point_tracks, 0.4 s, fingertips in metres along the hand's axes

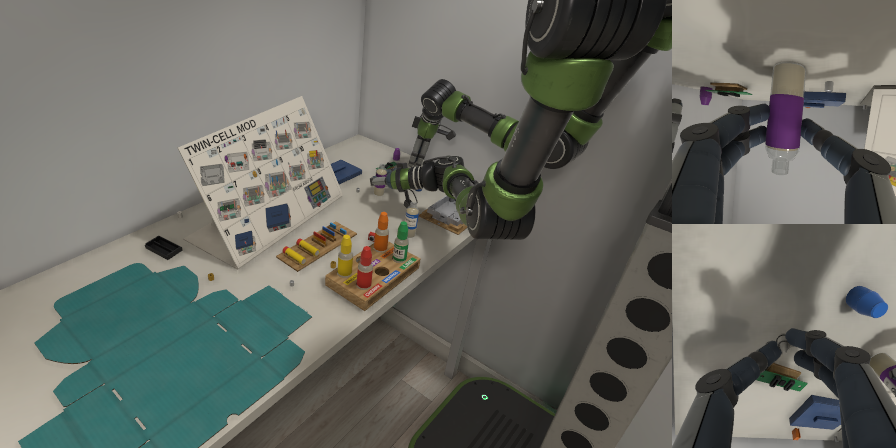R 247 -195 1489, -23 82 52, -25 47 -85, 7, tips 0 -11 146, 12 10 147, -12 16 146. L 132 -133 1378, -41 -11 91, -90 23 -38, 24, tips 0 21 145, 12 -20 147, -12 -20 146. Base. Camera 1545, 3 -82 -57
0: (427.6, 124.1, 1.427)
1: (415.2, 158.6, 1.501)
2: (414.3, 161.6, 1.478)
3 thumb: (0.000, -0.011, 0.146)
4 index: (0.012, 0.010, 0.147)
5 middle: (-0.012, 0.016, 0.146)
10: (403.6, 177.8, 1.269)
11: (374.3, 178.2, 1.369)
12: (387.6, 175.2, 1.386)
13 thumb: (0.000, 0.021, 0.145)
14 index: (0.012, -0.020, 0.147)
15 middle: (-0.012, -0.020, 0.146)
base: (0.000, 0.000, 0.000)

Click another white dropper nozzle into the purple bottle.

0: (415.4, 121.3, 1.402)
1: (386.6, 148.4, 1.462)
2: (383.2, 146.8, 1.446)
3 thumb: (0.000, -0.004, 0.144)
4 index: (0.012, -0.001, 0.142)
10: (403.4, 178.0, 1.269)
11: (376.4, 177.9, 1.373)
12: (385.2, 175.9, 1.384)
13 thumb: (0.000, 0.008, 0.140)
14 index: (0.012, -0.005, 0.142)
15 middle: (-0.012, -0.008, 0.142)
